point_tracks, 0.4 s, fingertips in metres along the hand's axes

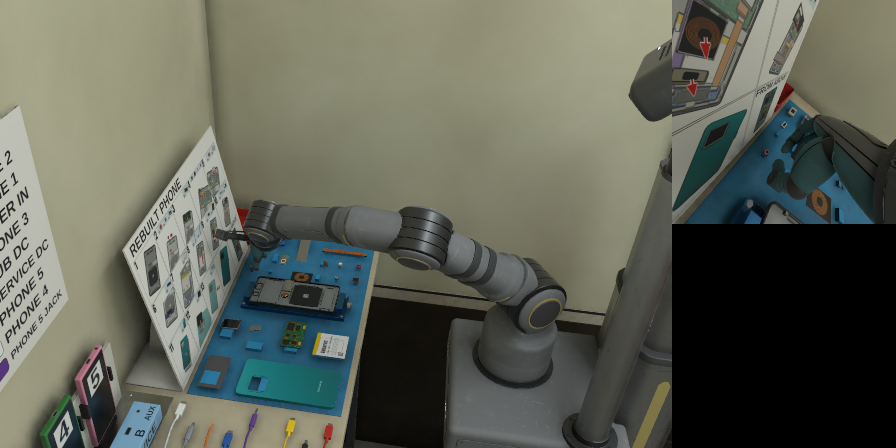R -163 83 1454, -20 80 57, 15 -55 82, 5, tips 15 27 91, 15 52 91, 5 36 63. Base. Camera 928, 3 -82 -57
0: (265.2, 216.4, 1.386)
1: (255.7, 266.1, 1.444)
2: (258.6, 259.1, 1.464)
3 thumb: (0.015, 0.027, 0.091)
4 index: (0.015, 0.052, 0.091)
5 middle: (0.005, 0.036, 0.063)
base: (0.000, 0.000, 0.000)

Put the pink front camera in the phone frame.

0: (263.7, 217.9, 1.392)
1: (254.2, 266.7, 1.451)
2: (257.9, 259.9, 1.471)
base: (0.000, 0.000, 0.001)
